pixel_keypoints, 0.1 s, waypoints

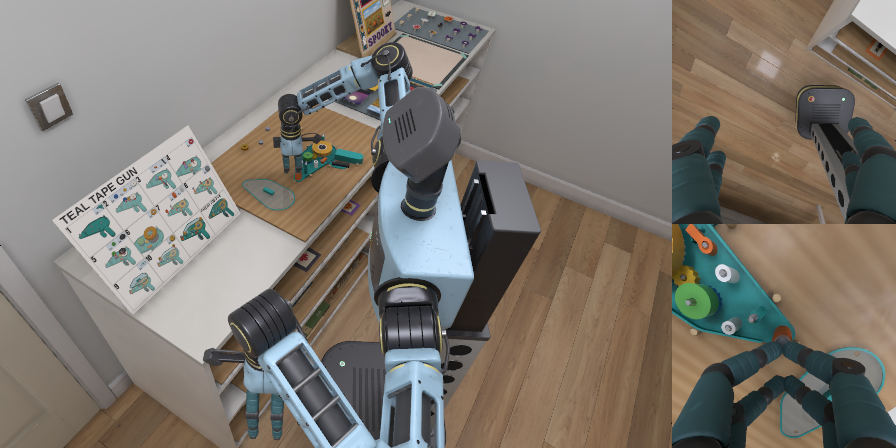R -139 -177 1492, -4 66 75, 15 75 -64, 0, tips 19 -9 130, 19 6 129, -19 6 130, -19 -5 130. L -108 274 777, -6 66 75, 3 -75 66, 112, tips 19 66 131, 19 -66 131, -19 -66 131, -19 66 131. Base. Camera 1064, 6 -66 -75

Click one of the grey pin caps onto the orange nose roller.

R455373504455414503456421503t500509497i500488494m500488494r500512494 L429695501438689501428805501 B500500500
